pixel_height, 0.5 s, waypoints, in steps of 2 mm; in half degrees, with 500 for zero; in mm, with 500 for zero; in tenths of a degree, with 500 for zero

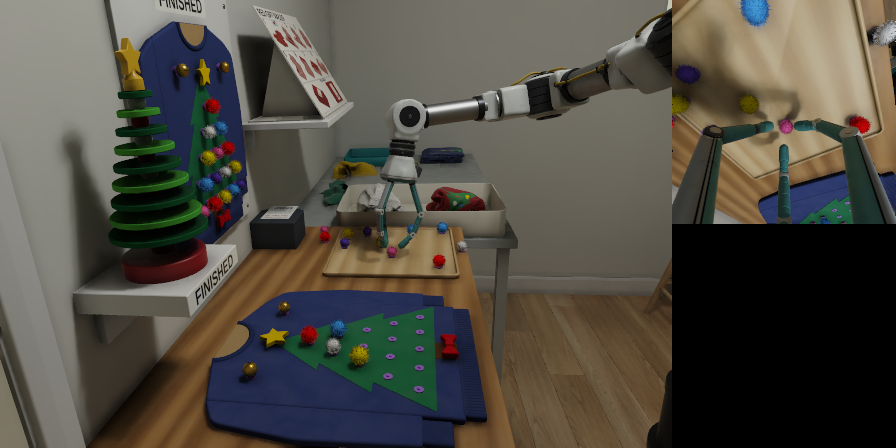R 106 419 1068, -16 97 -20, 37 -13 -92, 36, tips 0 -25 200, 21 12 199, -21 12 199. Base. Camera 1281, -2 32 95, 100 6 0

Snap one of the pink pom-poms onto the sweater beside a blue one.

R391247424500500500483t500508500i492496500m506496500 B500500500
